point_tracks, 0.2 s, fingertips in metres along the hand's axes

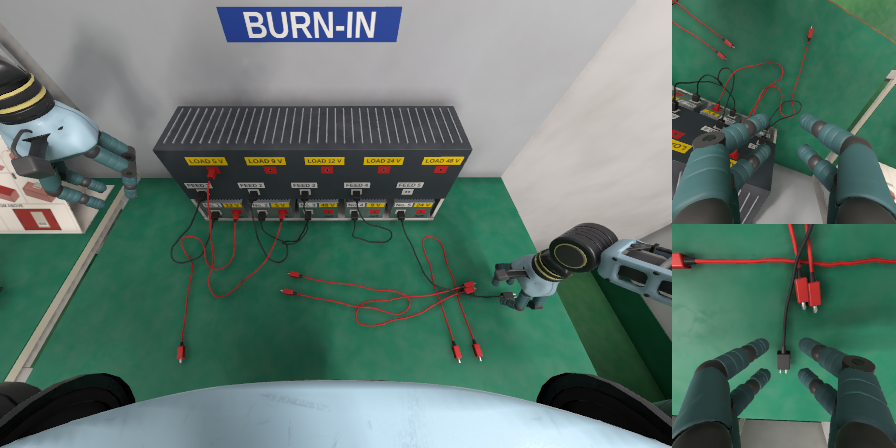R 413 160 611, 0 55 84, -7 -83 55, 29, tips 18 -23 131, 19 23 131, -19 23 131, -19 -23 131. L -350 -56 400, 0 55 83, -91 35 -23, 29, tips 19 23 131, 19 -23 131, -19 -22 131, -19 23 131. Base. Head 0 57. Camera 651, 0 -55 -84
0: (541.0, 270.0, 0.511)
1: (511.9, 300.0, 0.598)
2: (502.9, 280.1, 0.625)
3 thumb: (0.018, -0.023, 0.131)
4 index: (0.019, 0.023, 0.131)
5 middle: (-0.019, 0.023, 0.131)
6 ring: (-0.019, -0.023, 0.131)
10: (37.1, 119.1, 0.299)
11: (94.4, 192.4, 0.394)
12: (129.0, 182.4, 0.405)
13 thumb: (0.019, 0.023, 0.131)
14 index: (0.019, -0.023, 0.131)
15 middle: (-0.019, -0.022, 0.131)
16 ring: (-0.019, 0.023, 0.131)
base: (0.000, 0.000, 0.000)
head: (-0.001, 0.988)

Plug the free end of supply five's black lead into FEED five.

0: (540.7, 270.9, 0.512)
1: (511.6, 300.6, 0.599)
2: (502.7, 280.5, 0.626)
10: (36.9, 119.2, 0.299)
11: (94.2, 192.5, 0.394)
12: (128.9, 182.5, 0.405)
